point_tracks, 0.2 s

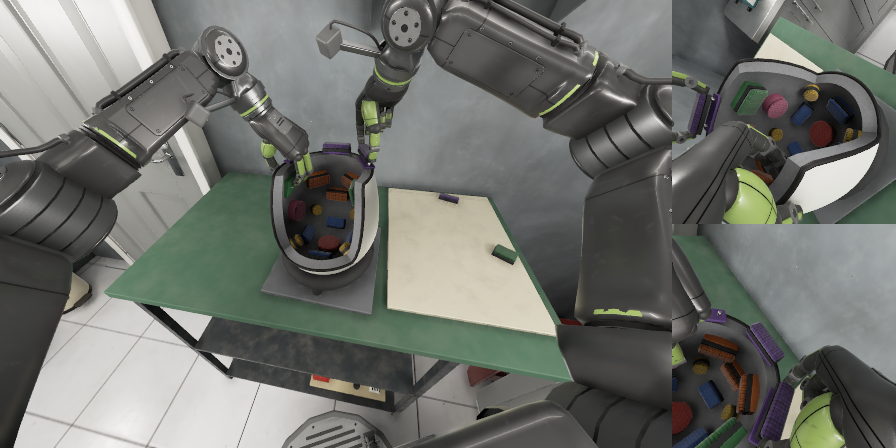R 63 -155 461, 2 80 60, -18 -59 79, 40, tips 15 10 124, 15 85 125, 6 45 63, -10 43 56, -22 42 51. L -105 -102 490, -12 53 84, -95 -32 6, 26, tips 12 -22 124, 20 -63 124, 6 -63 124, -10 -43 56, -22 -42 51. Base. Camera 501, 0 -73 -68
0: (370.3, 78.6, 0.389)
1: (370.1, 152.8, 0.437)
2: (361.8, 143.3, 0.485)
3: (0.015, 0.010, 0.124)
4: (0.015, 0.085, 0.125)
5: (0.006, 0.045, 0.063)
6: (-0.010, 0.043, 0.056)
7: (-0.022, 0.042, 0.051)
10: (282.9, 127.7, 0.389)
11: (277.2, 173.2, 0.491)
12: (296.9, 179.6, 0.488)
13: (0.012, -0.022, 0.124)
14: (0.020, -0.063, 0.124)
15: (0.006, -0.063, 0.124)
16: (-0.010, -0.043, 0.056)
17: (-0.022, -0.042, 0.051)
base: (0.000, 0.000, 0.000)

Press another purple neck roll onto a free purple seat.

0: (370.1, 80.9, 0.391)
1: (369.3, 153.2, 0.444)
2: (363.0, 146.2, 0.480)
3: (0.016, 0.032, 0.121)
4: (0.017, 0.063, 0.123)
5: (0.006, 0.046, 0.063)
10: (283.6, 128.8, 0.389)
11: (280.9, 174.9, 0.491)
12: (294.3, 179.4, 0.489)
13: (0.016, -0.075, 0.096)
14: (0.019, -0.039, 0.113)
15: (0.005, -0.038, 0.110)
16: (-0.010, -0.042, 0.056)
17: (-0.021, -0.041, 0.051)
